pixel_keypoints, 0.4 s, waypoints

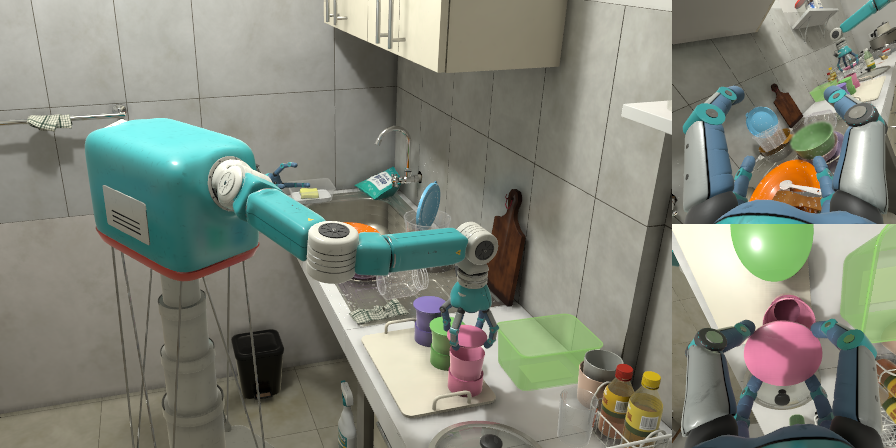R 276 232 1402, 1 91 41, 76 26 -59, 80, tips 0 -48 123, 46 0 123, 0 45 123, -46 0 123. L -127 -116 2042, 82 4 -57, -57 8 -82, 109, tips 0 62 123, 61 0 123, 0 -61 124, -61 0 123. Base. Camera 921, 0 -92 -39

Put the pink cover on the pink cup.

R634598519613661514648682521t500500500i493500499m500494499r507500499 L428441500443443498471441502t500500500i500500500m500500500r500500500
